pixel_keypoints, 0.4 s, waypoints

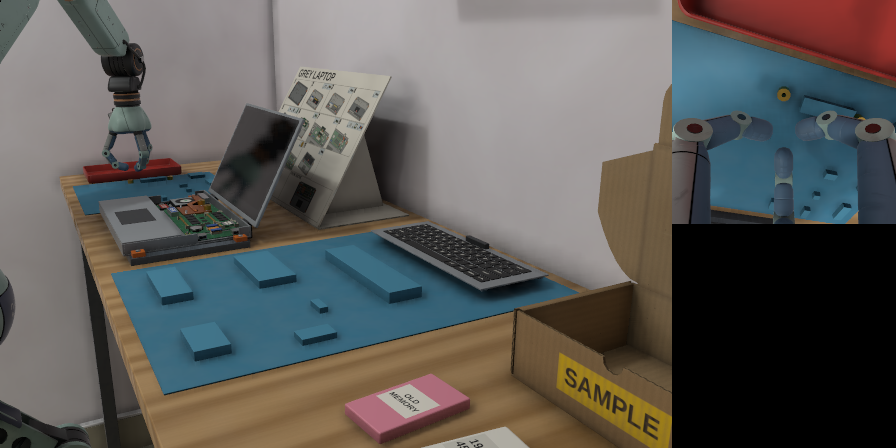R -473 -127 1558, 2 96 27, 98 -7 18, 24, tips 0 -20 132, 17 10 133, -18 10 133. Base. Camera 345, -2 -96 -28

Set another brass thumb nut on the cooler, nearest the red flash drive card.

R292347513286423513308421513t500500501i500500500m500500500 B500500499
